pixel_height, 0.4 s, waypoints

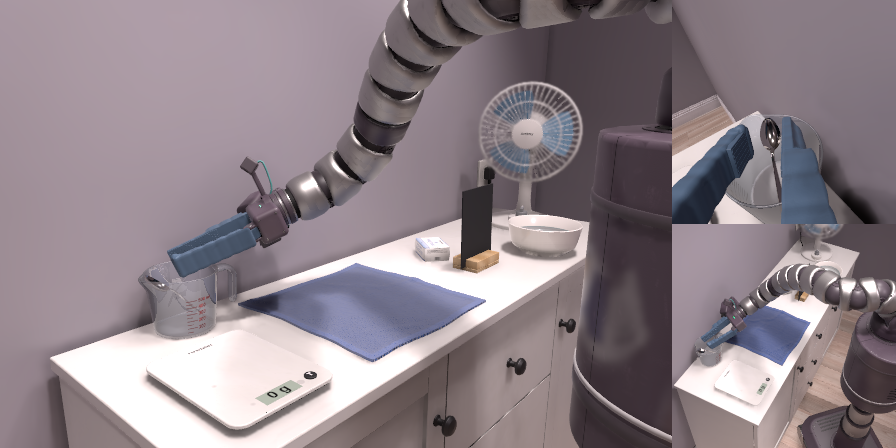R -267 280 887, -89 37 -27, -29 1 96, 36. Camera 396, 0 24 97, 100 1 0

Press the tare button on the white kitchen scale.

R199230163502496495503
